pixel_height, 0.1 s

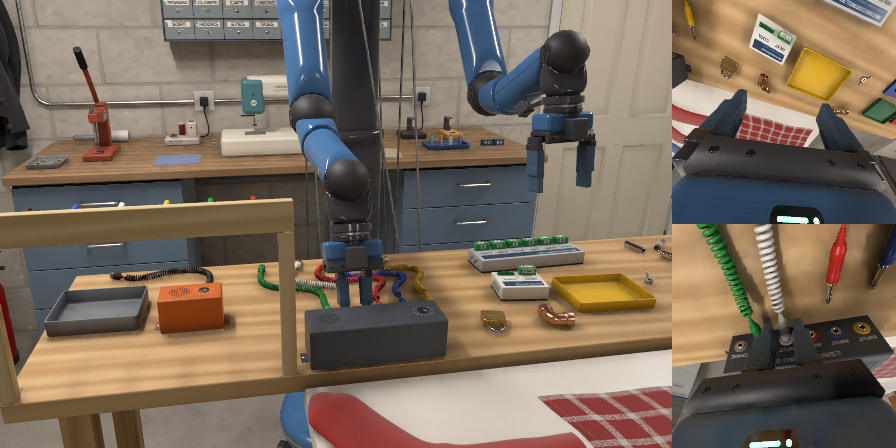R 34 462 846, 6 94 -33, 98 0 19, 26. L 400 272 980, 5 99 -13, 94 0 33, 94. Base. Camera 498, 0 34 94, 100 0 0

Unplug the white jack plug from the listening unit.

R355316030500500500500 L559182227 B500500500
